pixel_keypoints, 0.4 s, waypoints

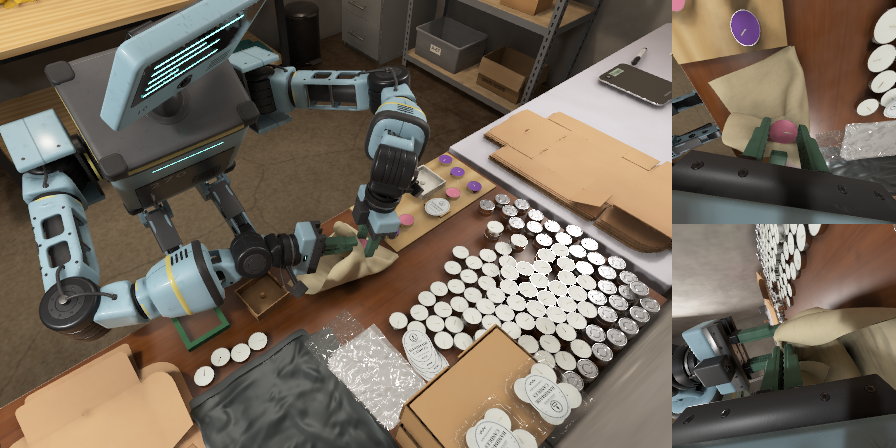R 30 41 867, 92 -8 38, -22 70 68, 3. L 63 42 882, -19 69 70, 27 72 -64, 36. Base. Camera 789, -2 -65 -76

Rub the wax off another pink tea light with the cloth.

R460536500516520497512534502 L550462497539537501529511494
